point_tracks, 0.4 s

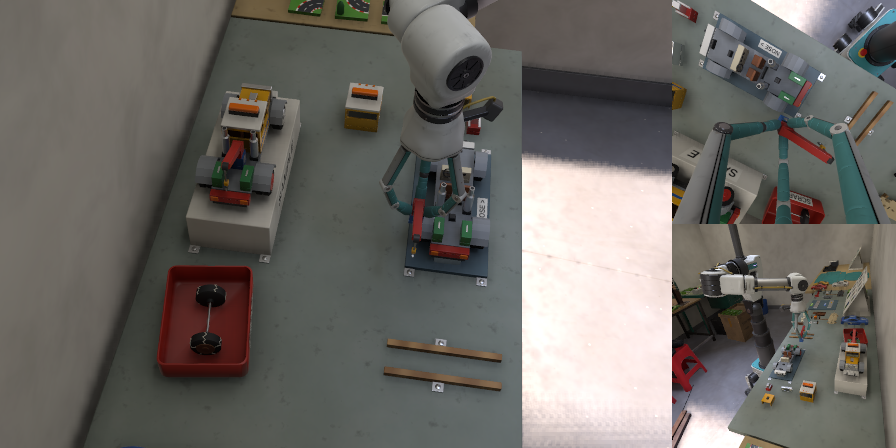R 117 -26 1160, -3 56 83, -16 81 -56, 13, tips 0 -12 198, 12 6 200, -13 6 200. Camera 1016, 3 -61 -79
0: (428.3, 149.7, 1.061)
1: (419.4, 194.9, 1.169)
2: (416.8, 213.7, 1.151)
3: (0.000, -0.012, 0.198)
4: (0.012, 0.006, 0.200)
5: (-0.013, 0.006, 0.200)

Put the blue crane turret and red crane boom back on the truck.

0: (469.6, 131.4, 1.122)
1: (457.1, 188.7, 1.217)
2: (456.1, 198.2, 1.203)
3: (0.000, -0.005, 0.196)
4: (-0.005, -0.001, 0.194)
5: (0.004, 0.001, 0.194)
